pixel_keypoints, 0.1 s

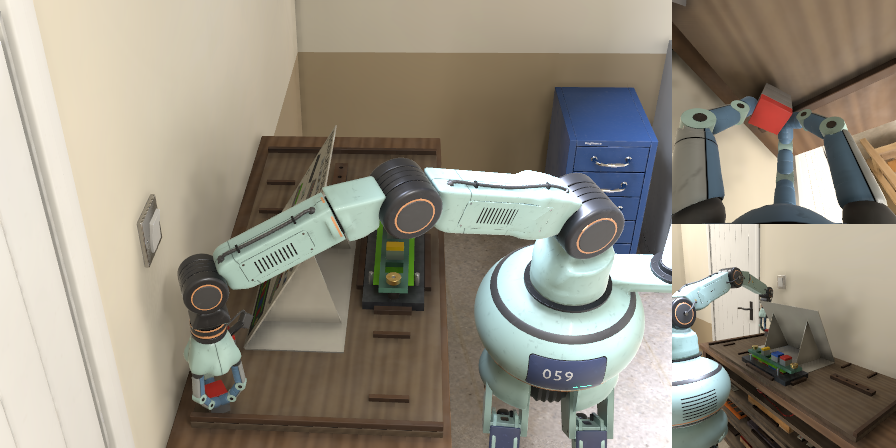R -205 303 1539, 2 83 56, 43 49 -75, 21, tips 0 -41 146, 5 5 142, -5 5 142. Base. Camera 1165, -3 -83 -56

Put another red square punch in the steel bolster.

R373669497378740493383754501t500528491i479486482m519487483 B500500500
